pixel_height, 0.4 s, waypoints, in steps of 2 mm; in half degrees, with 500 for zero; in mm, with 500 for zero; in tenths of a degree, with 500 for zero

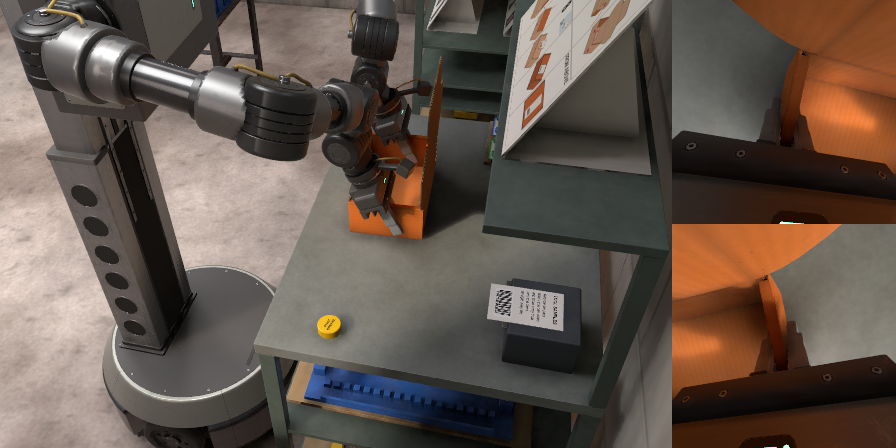R 79 877 950, 43 90 -10, -21 0 -98, 9. L 127 877 1170, 43 90 -10, -22 0 -98, 9. Base. Camera 1725, -3 67 74, 100 4 0

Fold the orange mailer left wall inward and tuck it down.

R394233424500500499491 L410160425500500499491
